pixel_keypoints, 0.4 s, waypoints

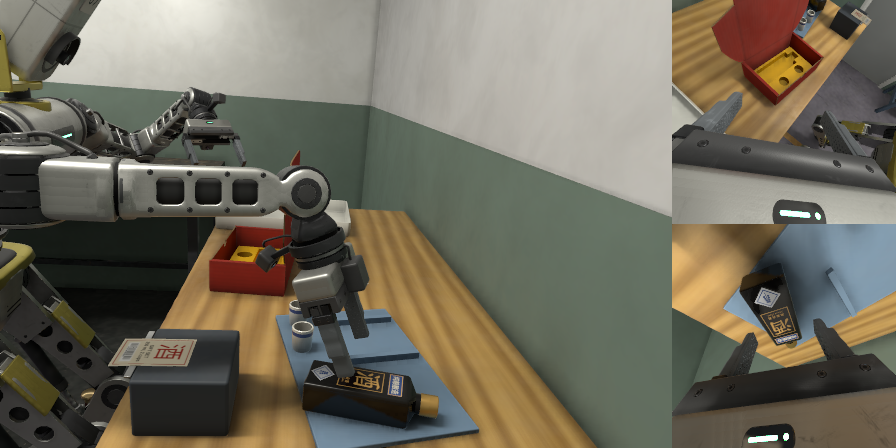R 21 156 604, 30 93 21, 26 -29 92, 79. L -284 -153 1157, 39 81 -44, -83 10 -55, 110. Base. Camera 411, 7 -95 -29

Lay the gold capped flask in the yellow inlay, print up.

R495560483520724479529662486 L370352500 B500500500
